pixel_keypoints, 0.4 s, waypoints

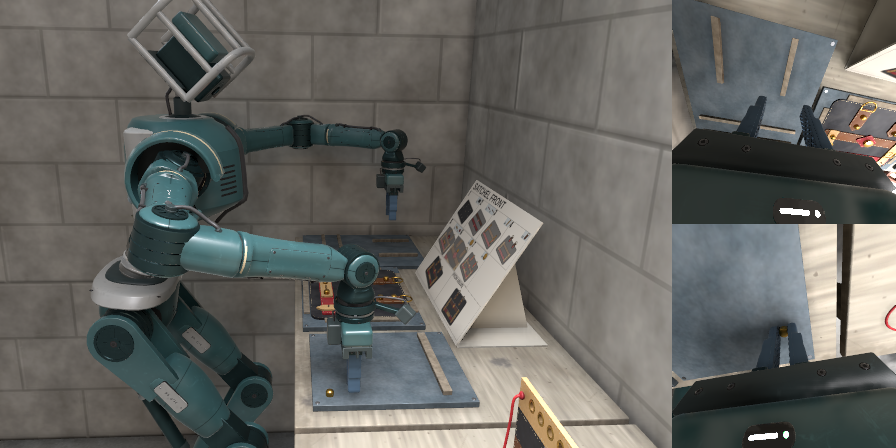R 30 268 969, -1 96 27, 7 27 -96, 13. L 158 -30 1640, -2 96 26, 6 26 -96, 48. Base. Camera 539, 2 -96 -27

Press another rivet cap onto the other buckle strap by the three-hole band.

R524582549520671544522681551 L555422500555487500552479500 B500500500
